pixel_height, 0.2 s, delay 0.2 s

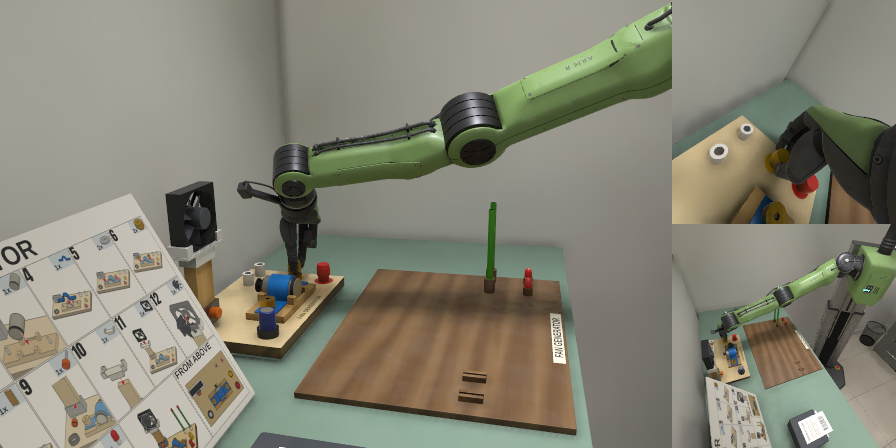R -88 375 1094, -6 100 1, 11 -1 99, 15, tips 14 31 124, 24 62 125, 6 61 124, -10 41 57. Base. Camera 428, -1 27 96, 100 3 0

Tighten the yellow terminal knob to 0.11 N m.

R295262054506537525485t504518494i498490497m500494498r499502498
